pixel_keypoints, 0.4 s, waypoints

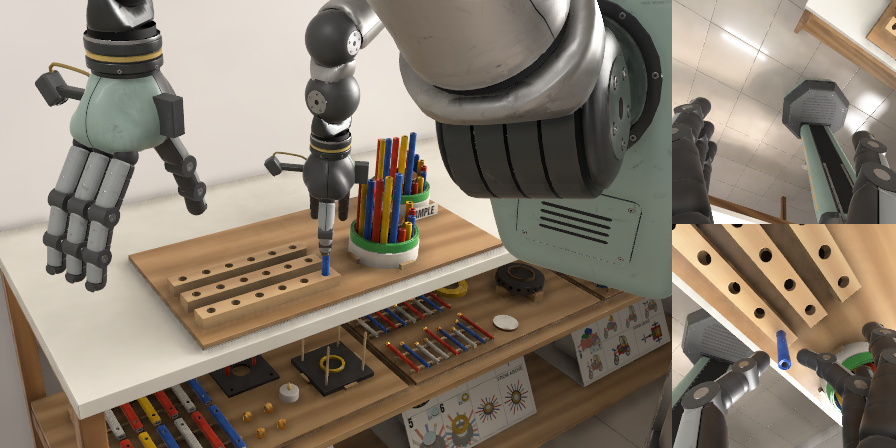R -15 21 1119, -4 85 52, 5 -52 85, 25, tips 0 -23 145, 23 78 145, 0 20 146, -23 78 145. L -175 5 646, -4 89 46, 51 -38 77, 126, tips 0 76 145, 23 -74 147, 0 -74 147, -23 -74 147. Base. Camera 633, 5 -89 -46

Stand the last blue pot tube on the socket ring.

R494415500490526505490510495t500509500i500525484m500495500r500525484 L293314500358464500241557500 B500500500
